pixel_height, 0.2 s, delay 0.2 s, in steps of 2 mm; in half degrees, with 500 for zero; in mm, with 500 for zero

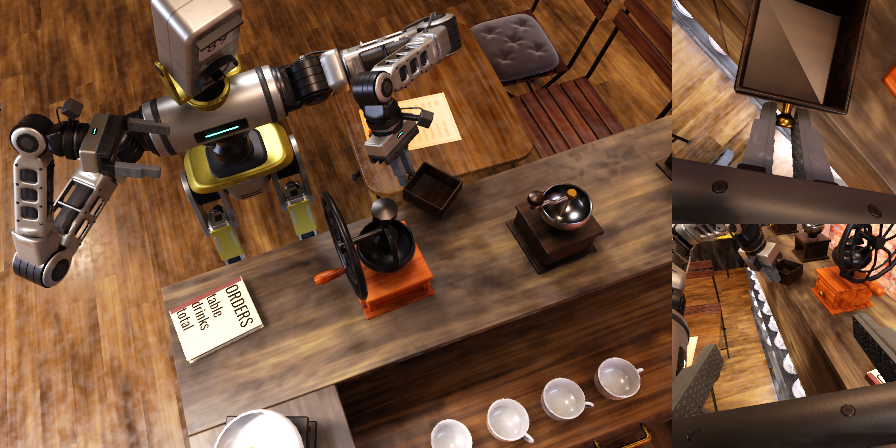R -394 772 619, 95 30 2, 9 -23 -97, 110. L 57 958 659, 29 89 -36, -59 -13 -80, 14. Camera 2094, -8 86 50, 100 9 0

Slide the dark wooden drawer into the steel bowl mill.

R158149661 L455167567500532499486
